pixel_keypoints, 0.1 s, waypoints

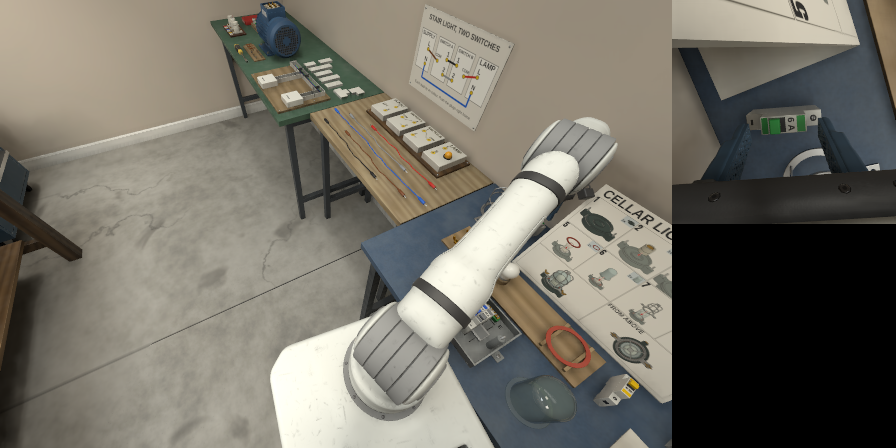R 622 -19 856, 4 77 64, -98 17 -13, 62. Base. Head -19 53. Camera 758, 0 -60 -80

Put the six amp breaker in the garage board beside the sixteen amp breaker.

R715444512708490510687497512 B501500500
